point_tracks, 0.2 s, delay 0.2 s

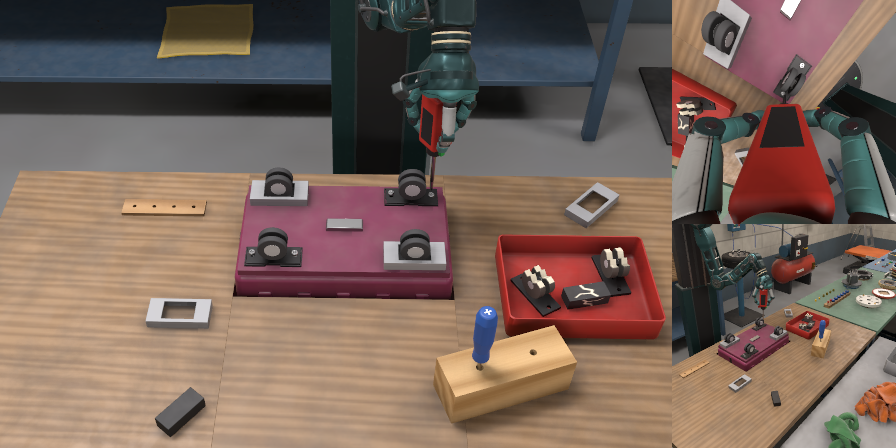R 170 -148 1396, -2 69 72, -3 -72 69, 34, tips 0 -30 150, 25 15 150, -15 9 148. Base. Camera 1096, -1 -70 -72
0: (447.8, 71.8, 1.310)
1: (441.2, 143.0, 1.378)
2: (437.5, 121.5, 1.415)
3: (0.000, -0.030, 0.150)
4: (0.025, 0.015, 0.150)
5: (-0.015, 0.009, 0.148)
base: (0.000, 0.000, 0.000)

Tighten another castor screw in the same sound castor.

0: (448.2, 68.3, 1.305)
1: (441.4, 139.5, 1.373)
2: (437.8, 118.7, 1.410)
3: (0.000, 0.016, 0.121)
4: (-0.024, -0.014, 0.105)
5: (0.027, -0.016, 0.105)
